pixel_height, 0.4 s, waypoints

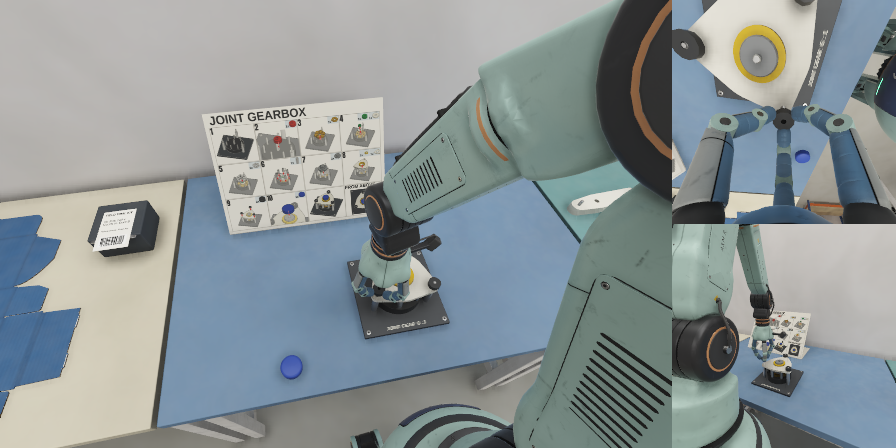R 85 583 280, 0 100 -1, -18 -1 -98, 21, tips 0 -19 146, 16 9 147, -16 9 147. Base. Camera 700, 0 80 60, 100 0 0

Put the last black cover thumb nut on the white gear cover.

R378288112500500500485t500504498i493497497m507496497 B500500500
